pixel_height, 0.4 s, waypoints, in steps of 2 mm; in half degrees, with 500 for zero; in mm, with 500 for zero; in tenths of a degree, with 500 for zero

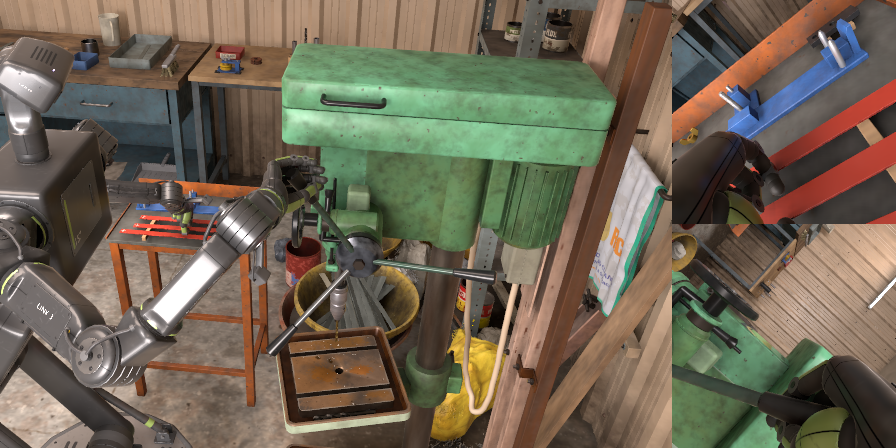R -5 535 958, 84 2 55, -54 13 83, 0, tips 16 56 118, 24 58 125, 5 40 121, -12 45 120, -27 50 109. L -431 1135 1701, 0 100 1, 3 1 -100, 11, tips 16 -29 106, 18 -65 108, 7 -45 63, -10 -43 56, -22 -42 51. Base. Camera 1864, 2 54 84, 100 -4 0

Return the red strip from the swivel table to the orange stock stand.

R320186664500499500500t503519487i496479491m500499499r501497499l499500500 L187227370501500501507t501507502i499497500m500500501r500500501l500500500 B500500500
